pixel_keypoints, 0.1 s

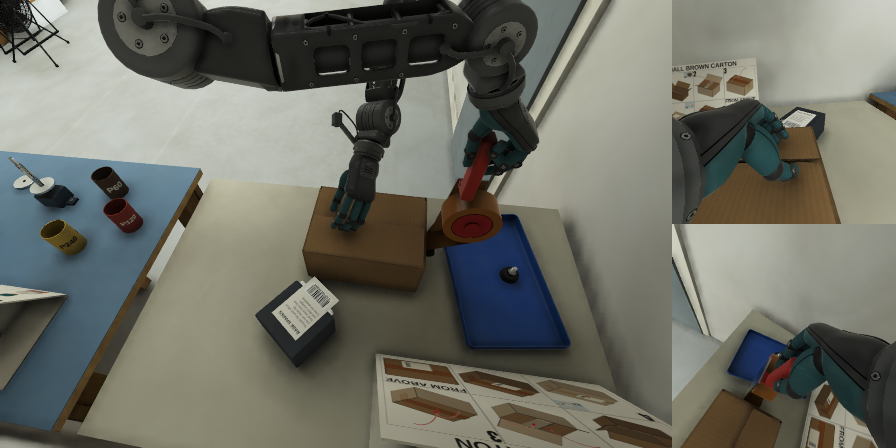R 241 -104 525, -17 50 85, 97 23 6, 16, tips 14 30 125, 24 61 125, 5 62 124, -10 43 55. L 1 -19 681, -45 71 54, -12 -65 75, 44, tips 16 -17 124, 21 -76 126, 4 -76 125, -12 -77 122. Base. Camera 1482, -4 -58 -81

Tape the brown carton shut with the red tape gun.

R695310482636397485647402484t503540481i498485495m500477488r500499501 L527420509498471512501502506t496504500i500500500m500500500r500501500 B500500500
